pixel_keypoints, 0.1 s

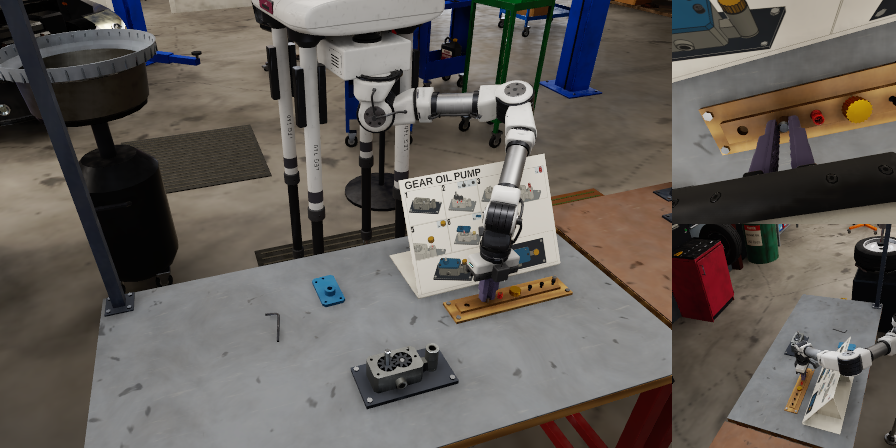R 368 173 1233, 3 83 55, 96 -18 22, 13. Base. Camera 872, -3 -83 -55

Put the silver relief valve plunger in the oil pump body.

R657537492645598493655595492 B500500500
